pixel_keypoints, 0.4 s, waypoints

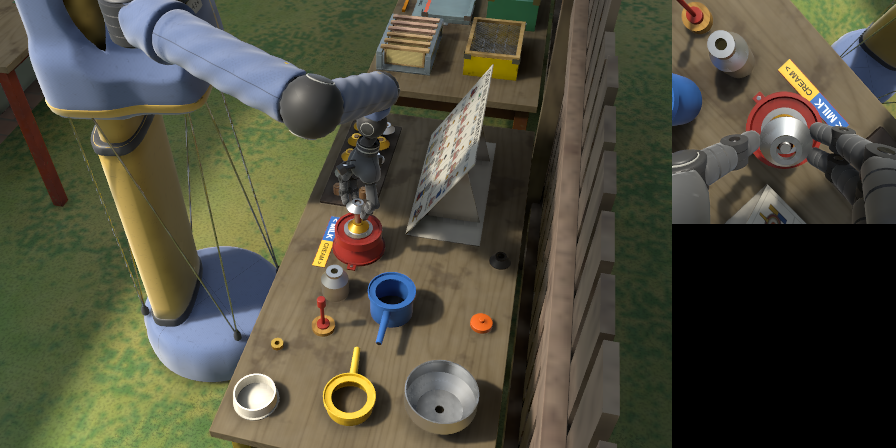R 60 -51 1961, -11 76 64, -48 -60 64, 52, tips 0 -37 176, 15 37 178, -15 37 178. Base. Camera 1507, -4 -71 -71

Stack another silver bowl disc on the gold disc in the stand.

R528422504526484506516465501t500515496i500487497m500488497 B500501500
